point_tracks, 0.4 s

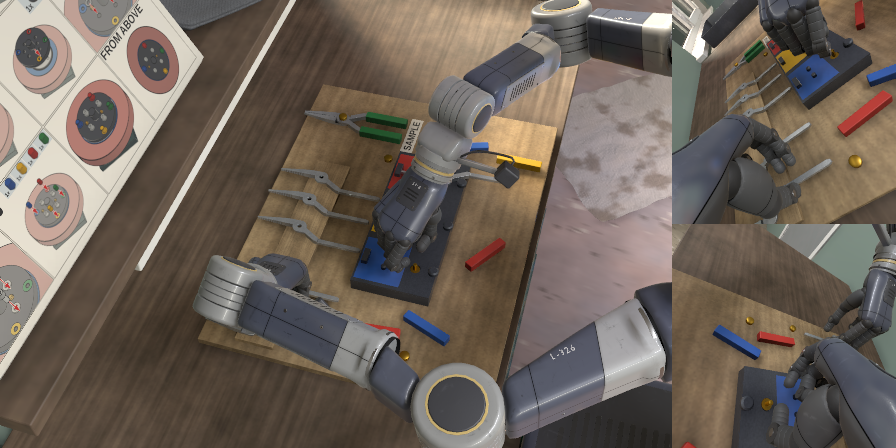R 109 50 1295, 5 64 77, -69 58 -44, 9, tips 17 30 106, 18 64 108, 6 43 74, -10 40 66, -21 39 60. L -63 127 1251, 5 63 77, -31 74 -59, 17, tips 15 -31 125, 23 -63 125, 6 -63 126, -10 -40 66, -22 -39 59. Base. Camera 1094, -5 -64 -77
0: (412.4, 203.1, 1.203)
1: (417.3, 251.5, 1.302)
2: (404.3, 263.4, 1.289)
3: (0.017, 0.030, 0.106)
4: (0.018, 0.064, 0.108)
5: (0.006, 0.043, 0.074)
6: (-0.010, 0.040, 0.066)
7: (-0.021, 0.039, 0.060)
10: (281.5, 262.2, 1.159)
11: (285.1, 324.7, 1.240)
12: (294.2, 303.1, 1.262)
13: (0.015, -0.031, 0.125)
14: (0.023, -0.063, 0.125)
15: (0.006, -0.063, 0.126)
16: (-0.010, -0.040, 0.066)
17: (-0.022, -0.039, 0.059)
base: (0.000, 0.000, 0.000)

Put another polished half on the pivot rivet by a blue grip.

0: (412.3, 203.3, 1.203)
1: (417.2, 251.7, 1.302)
2: (404.2, 263.6, 1.289)
3: (0.017, 0.029, 0.106)
4: (0.017, 0.064, 0.107)
6: (-0.010, 0.040, 0.067)
7: (-0.021, 0.039, 0.059)
10: (283.3, 270.3, 1.173)
11: (286.3, 332.2, 1.254)
12: (295.5, 310.6, 1.276)
14: (0.023, -0.064, 0.125)
15: (0.006, -0.063, 0.125)
17: (-0.021, -0.039, 0.059)
